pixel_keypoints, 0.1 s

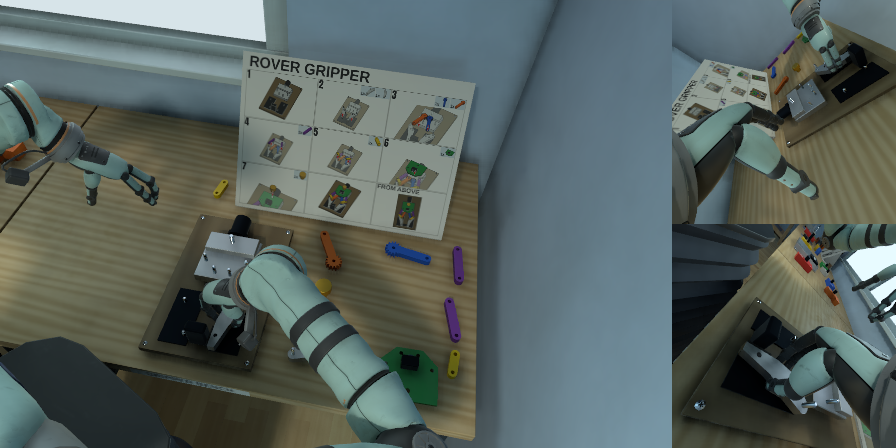R -183 156 829, -4 63 78, -90 -37 24, 21, tips 12 22 104, 17 55 106, 3 56 105. L -360 -41 845, -4 62 78, -100 4 -7, 81, tips 13 10 103, 18 -89 104, 3 -90 105. Base. Camera 785, 4 -63 -78

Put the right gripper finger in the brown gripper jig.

R380582504397645506383636501t501516495i499490497m500495498 L263383500t500500500i500500500m500500500 B500500500
